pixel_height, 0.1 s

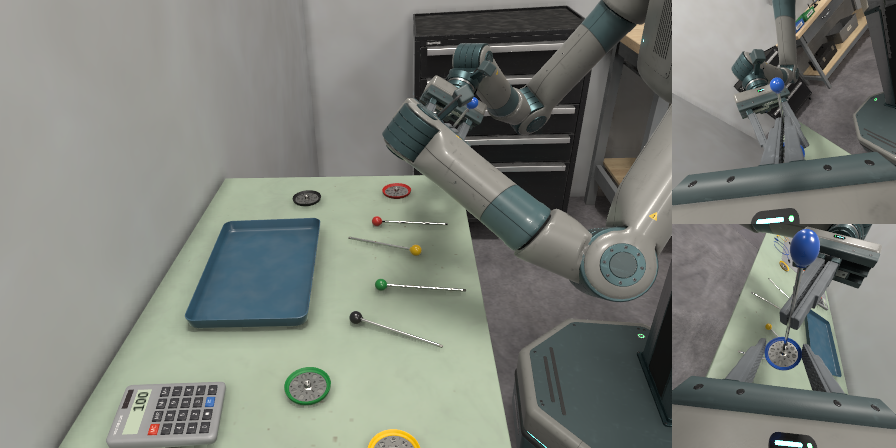R 155 468 1000, -46 55 -70, -84 -53 12, 66. L 189 405 981, 38 36 85, 67 52 -52, 4. Camera 609, -4 52 85, 100 7 0

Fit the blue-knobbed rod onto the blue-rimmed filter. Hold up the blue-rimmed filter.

R428157144499499500490 L446131203483525506496
